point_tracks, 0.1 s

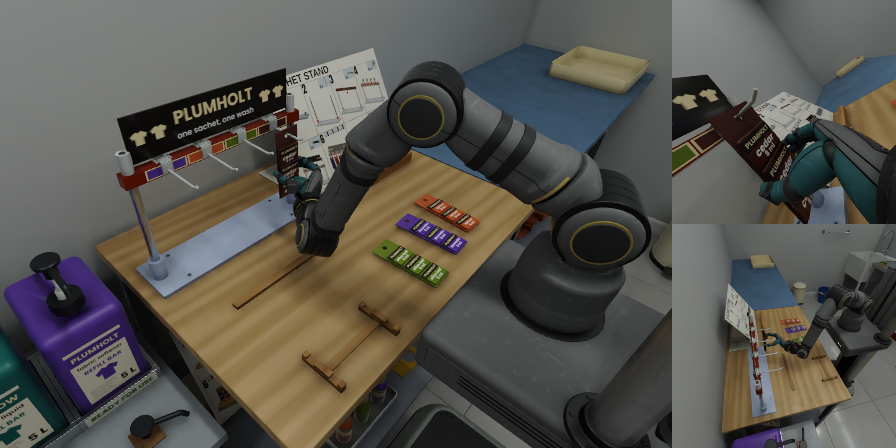R -101 -118 889, -74 -43 52, 67 -49 55, 54, tips 12 10 104, 17 78 107, 3 76 105. Base. Camera 628, 4 -78 -63
0: (328.7, 189.6, 0.827)
1: (274.3, 175.1, 0.869)
2: (300.0, 160.6, 0.910)
3: (0.012, 0.010, 0.104)
4: (0.017, 0.078, 0.107)
5: (0.003, 0.076, 0.105)
base: (0.000, 0.000, 0.000)

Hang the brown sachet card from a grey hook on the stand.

0: (328.4, 189.3, 0.827)
1: (276.6, 173.4, 0.873)
2: (297.2, 161.8, 0.906)
3: (0.012, 0.018, 0.104)
4: (0.017, 0.076, 0.107)
5: (0.004, 0.069, 0.105)
